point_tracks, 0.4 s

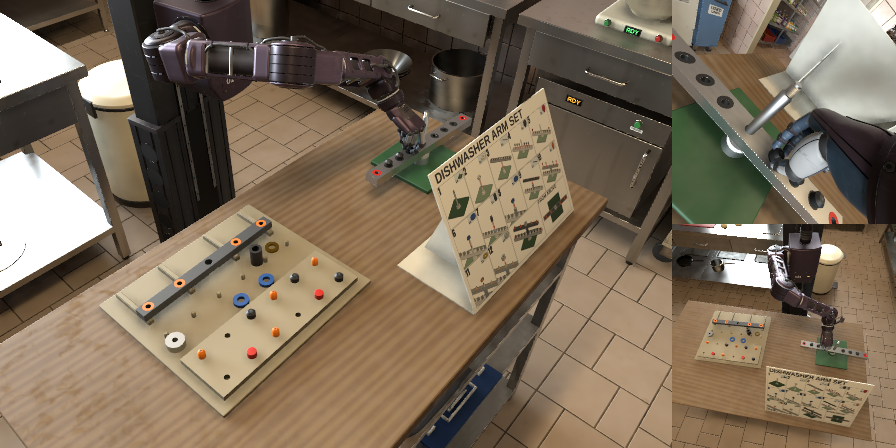R 179 -186 1435, 1 75 66, 84 36 -42, 10, tips 12 28 104, 21 50 106, 5 50 105, -8 36 47, -18 35 43. Base. Camera 913, 1 -73 -68
0: (412.8, 102.1, 1.355)
1: (403.6, 144.1, 1.441)
2: (414.6, 147.8, 1.429)
3: (0.012, 0.028, 0.104)
4: (0.021, 0.050, 0.106)
5: (0.005, 0.050, 0.105)
6: (-0.008, 0.036, 0.047)
7: (-0.018, 0.035, 0.043)
base: (0.000, 0.000, 0.000)

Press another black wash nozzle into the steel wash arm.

0: (412.8, 101.9, 1.355)
1: (400.4, 142.8, 1.444)
2: (417.8, 148.8, 1.425)
3: (0.012, 0.017, 0.105)
4: (0.021, 0.062, 0.105)
5: (0.005, 0.061, 0.105)
6: (-0.008, 0.036, 0.048)
7: (-0.018, 0.035, 0.044)
